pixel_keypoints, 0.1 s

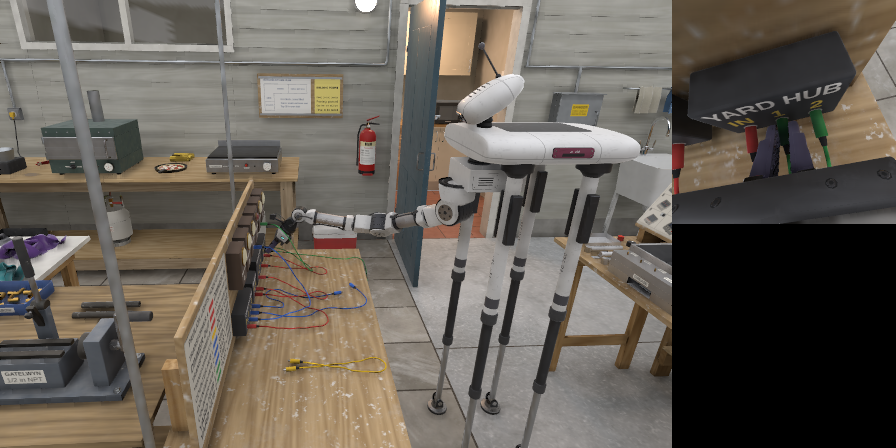R -307 117 1887, -65 72 24, -4 -36 93, 12. Base. Camera 889, 1 -93 -37

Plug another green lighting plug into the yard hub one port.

R447510500430539503431536497
